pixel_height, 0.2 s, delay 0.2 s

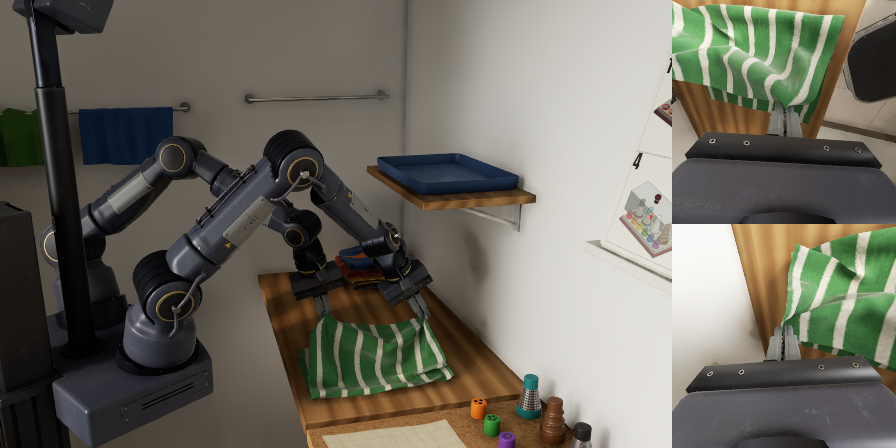R 196 597 1343, 47 86 19, -84 51 -19, 2. L -29 589 1309, 21 97 13, -95 23 -22, 2. Base. Camera 729, 0 27 96, 100 1 0

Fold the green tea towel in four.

R417318102494502514499 L321322110494501509498 B500500500
